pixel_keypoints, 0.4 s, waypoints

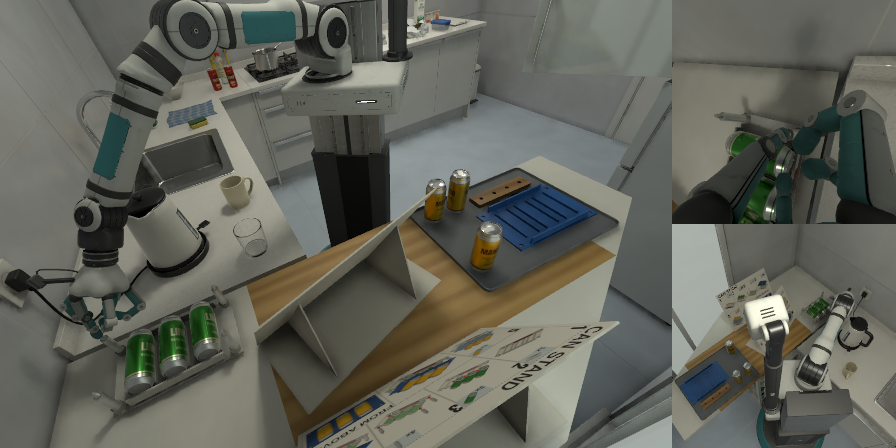R -508 230 650, -11 99 12, 35 -7 93, 22, tips 0 -2 148, 26 -8 108, 16 22 108, -16 22 108, -26 -9 108. Camera 637, -13 -73 -67

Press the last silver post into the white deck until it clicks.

R272583516260669514283654522t500508495i500500500m500499501r500500500l500500500
